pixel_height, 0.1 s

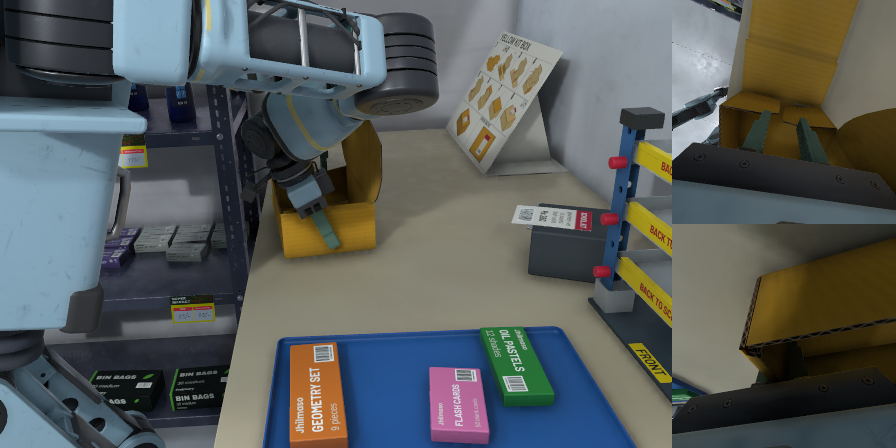R -27 424 919, 40 92 1, -15 5 99, 11. L -65 368 1141, 1 100 1, 98 -1 17, 38. Base. Camera 454, -2 40 92, 100 5 0

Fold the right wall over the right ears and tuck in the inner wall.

R331239027498501501489 L310169079500500502501 B500500500
